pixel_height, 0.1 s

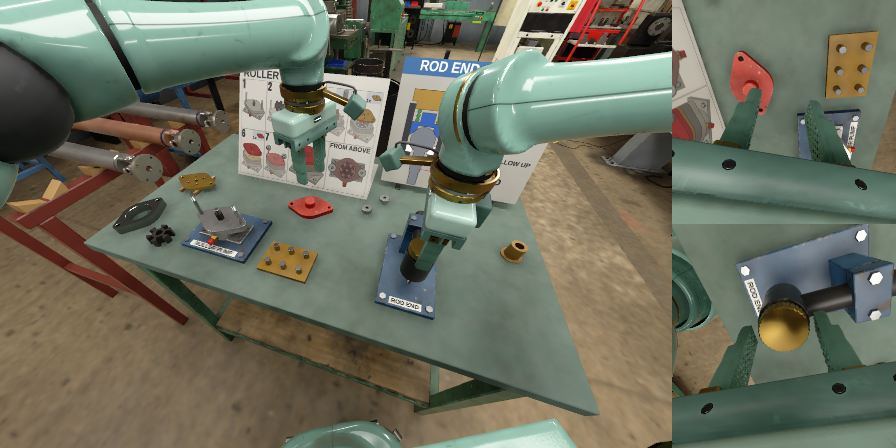R 144 289 218, 0 100 1, 34 -1 94, 55. L -49 254 377, 0 100 0, -58 0 -81, 43. Base. Camera 425, 0 73 68, 100 0 0

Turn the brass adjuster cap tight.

R425245136500475500500 L310170171 B500500500
